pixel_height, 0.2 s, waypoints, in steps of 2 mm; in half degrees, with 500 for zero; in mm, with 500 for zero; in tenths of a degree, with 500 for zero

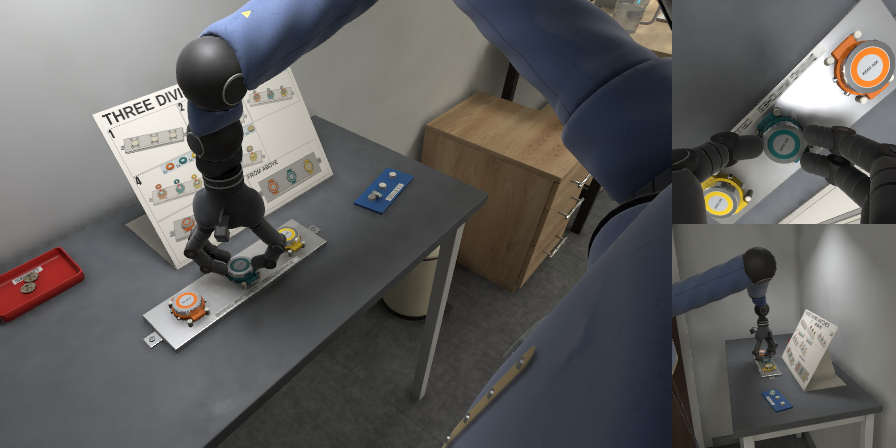R -169 595 582, 0 100 0, -100 0 1, 37, tips 0 -31 159, 15 28 161, -15 28 160. Base. Camera 1511, 0 65 76, 100 0 0

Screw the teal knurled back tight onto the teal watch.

R239265458500518500485t500508497i500493497m500493497 B500500500
